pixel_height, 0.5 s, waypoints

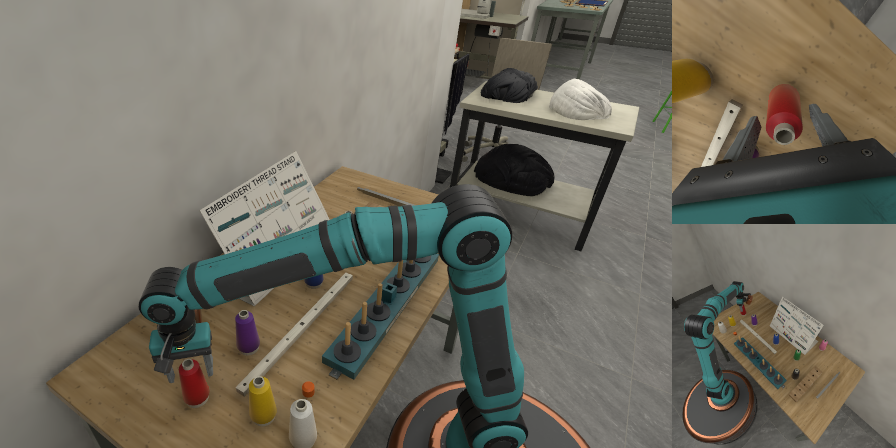R -302 794 595, 0 100 1, -98 1 -21, 68. Base. Camera 883, 0 57 82, 100 -1 0

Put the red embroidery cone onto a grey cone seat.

R190374082499500500460 B500500500
